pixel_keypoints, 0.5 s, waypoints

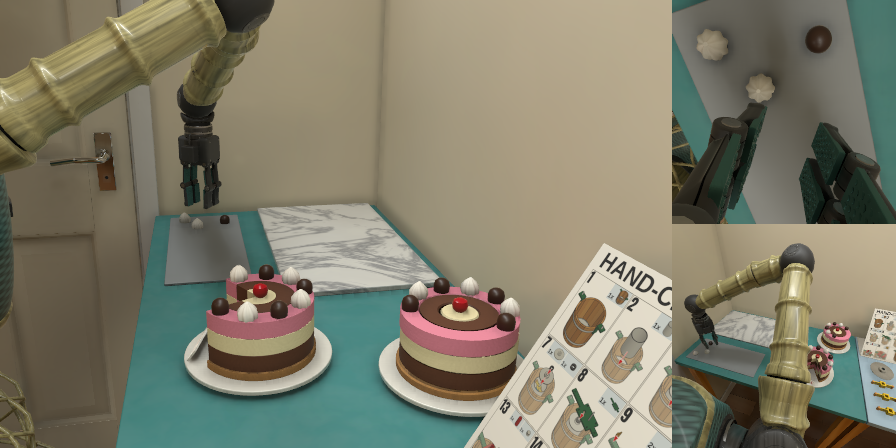R -316 -62 1427, -2 95 31, 93 13 -33, 39. Camera 481, 2 -95 -32

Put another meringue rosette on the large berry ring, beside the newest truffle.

R357395528350465528370470528
